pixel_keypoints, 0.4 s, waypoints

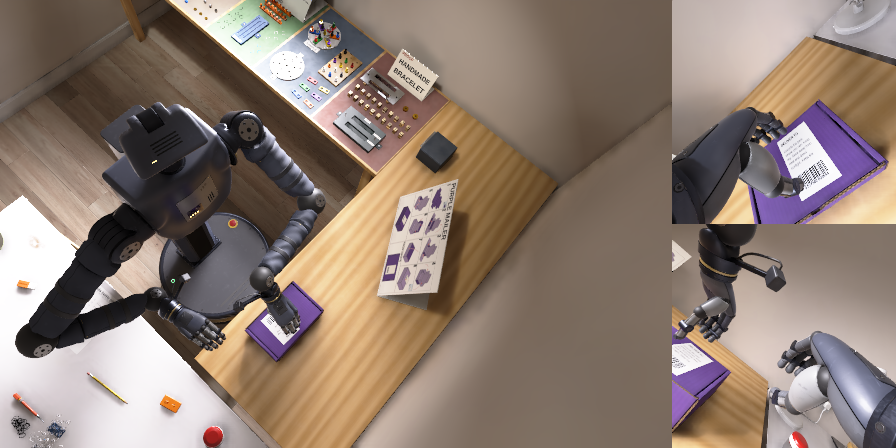R -366 348 1428, 54 65 53, 66 5 -75, 30, tips 15 24 124, 21 69 125, 4 69 125, -13 70 121, -27 72 109. L -185 319 1527, -10 35 93, -64 -74 21, 69, tips 15 -5 124, 21 -88 125, 4 -89 126, -12 -89 122, -27 -91 109. Base. Camera 1683, 10 -35 -93

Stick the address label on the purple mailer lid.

R354634500t500500500i500500500m500500500r500500500l500500500 L459595488451592489466621490t500500500i500500500m500501500r500500500l500500500 B500500500
